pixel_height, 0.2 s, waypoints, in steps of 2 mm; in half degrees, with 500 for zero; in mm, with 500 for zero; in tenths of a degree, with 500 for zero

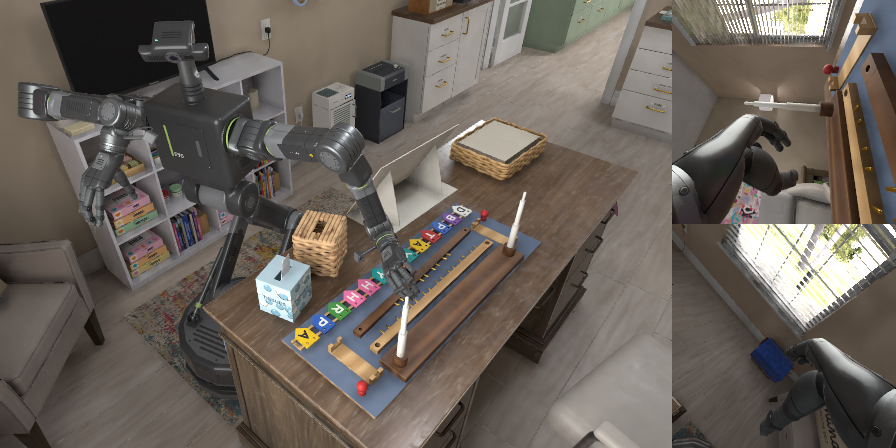R -542 689 944, 0 100 1, -43 0 -90, 96, tips 15 -12 123, 21 106 124, 4 106 125, -13 107 122, -28 104 102. L 192 929 883, 66 52 -55, 36 42 83, 36, tips 15 -21 124, 24 -72 125, 7 -72 125, -10 -40 66, -21 -39 60. Base. Camera 1838, -1 62 78, 100 1 0

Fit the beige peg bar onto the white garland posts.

R115207574500500500500 L417289449504482521500t500500500r500500500l500500500 B501500500
